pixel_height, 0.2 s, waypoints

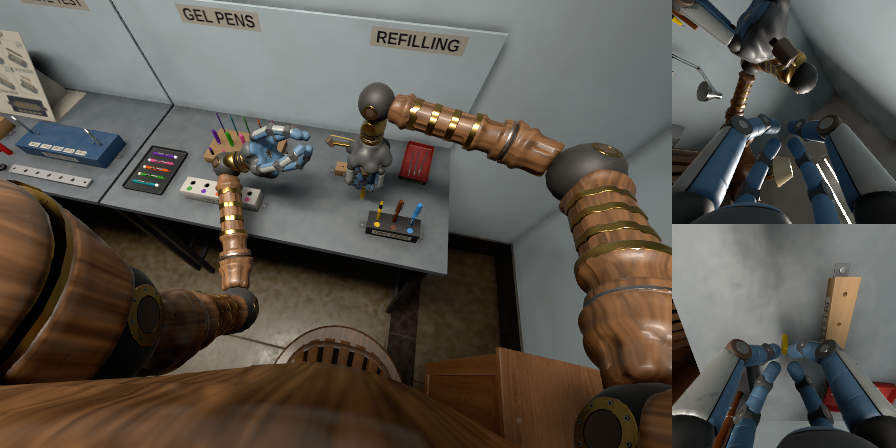R 90 682 528, 0 100 -1, 84 0 54, 21, tips 0 -20 179, 21 0 179, 0 20 179, -20 0 179. L -84 480 488, 84 -50 -19, 22 1 97, 22, tips 0 21 179, 21 0 179, 0 -21 179, -21 0 179. Camera 772, 0 88 48, 100 0 0

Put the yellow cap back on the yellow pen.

R363182082500500500499t500500500i500500500m501500500r500500500 L300142292500500500501t500500500i500500499m500500501r499500500
